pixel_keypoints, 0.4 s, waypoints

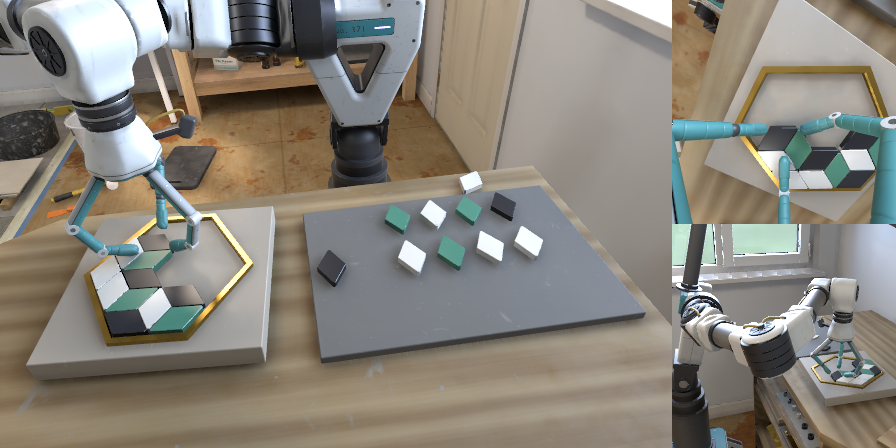R -242 41 649, 5 77 63, 5 63 -78, 49, tips 0 -31 168, 26 15 168, -27 16 169. Base. Camera 458, -5 -77 -63

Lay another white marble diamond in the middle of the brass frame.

R422419457446509458424554467t500500500i500500500m501499499 B500500500
